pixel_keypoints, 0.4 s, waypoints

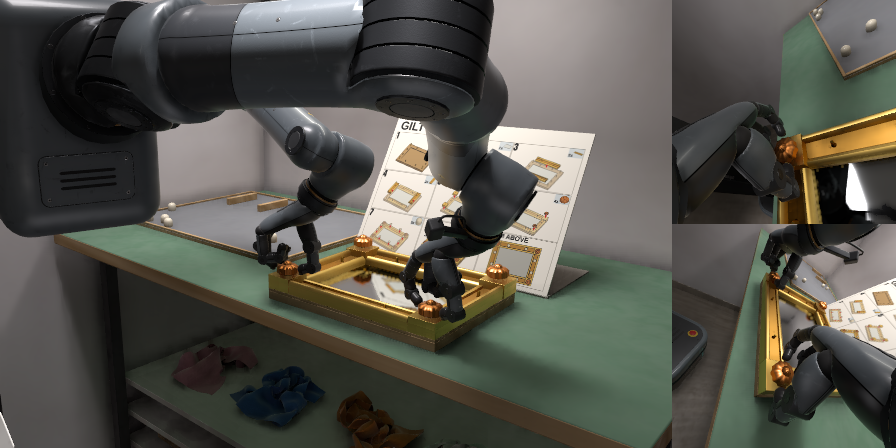R 136 123 919, -2 97 25, -40 -24 89, 25, tips 17 17 108, 27 75 109, 6 43 74, -13 41 66. L -82 80 1083, -1 97 25, 94 10 -32, 25, tips 17 -18 108, 27 -75 109, 6 -44 74, -13 -40 65. Base. Camera 393, 1 -97 -25

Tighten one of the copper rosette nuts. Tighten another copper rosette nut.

R598504504607630517579624488t500500500i500500500m500500501r500500501 L451463500465566516437572482t499500500i500500500m500499501r500500501 B500500500
